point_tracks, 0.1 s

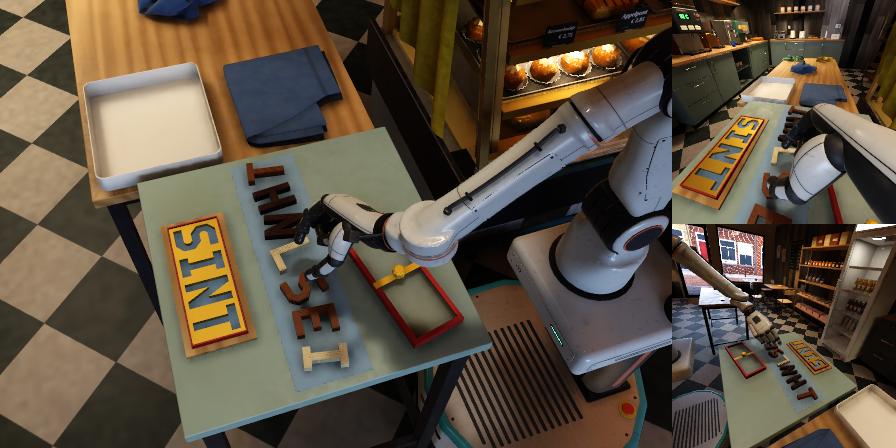R -55 56 1199, -57 59 58, -28 -80 54, 37, tips 22 26 177, 22 107 178, 9 62 105, -14 57 93, -31 56 84. Base. Camera 1995, 2 -57 -82
0: (342.8, 215.0, 1.129)
1: (309.9, 265.5, 1.183)
2: (302.2, 240.5, 1.214)
3: (0.022, 0.026, 0.177)
4: (0.022, 0.107, 0.178)
5: (0.009, 0.062, 0.105)
6: (-0.014, 0.057, 0.093)
7: (-0.031, 0.056, 0.084)
base: (0.000, 0.000, 0.000)

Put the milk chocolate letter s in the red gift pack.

0: (342.9, 221.5, 1.145)
1: (310.3, 271.0, 1.199)
2: (302.8, 246.3, 1.229)
4: (0.021, 0.106, 0.178)
5: (0.009, 0.062, 0.106)
6: (-0.015, 0.057, 0.094)
7: (-0.030, 0.056, 0.084)
